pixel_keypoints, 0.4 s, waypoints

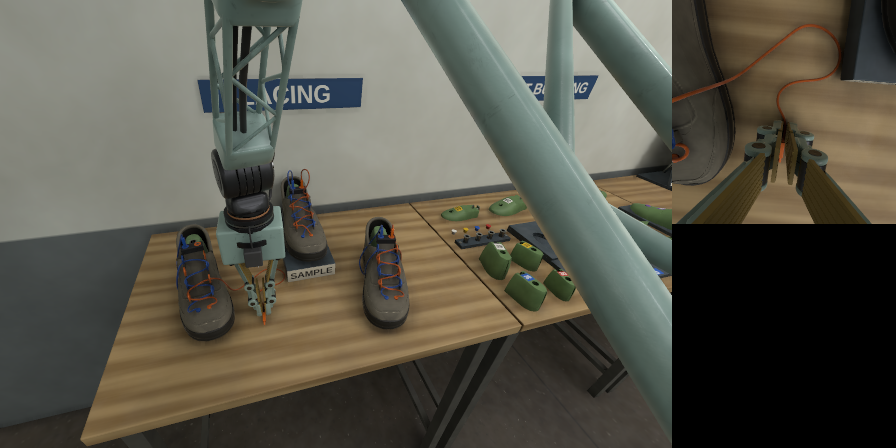R -170 187 713, -3 83 56, 98 -10 20, 5. Camera 585, 3 -82 -56

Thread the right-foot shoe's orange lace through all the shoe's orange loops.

R420554490422613493430612490
